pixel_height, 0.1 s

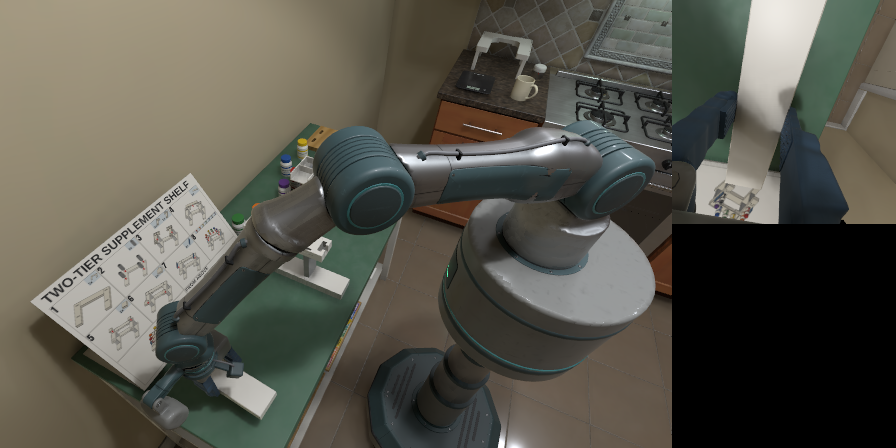R -225 785 267, 0 100 0, -47 0 -88, 55. Base. Camera 844, 3 72 69, 100 -4 0

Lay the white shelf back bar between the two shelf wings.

R217358094500515500490 B500500500
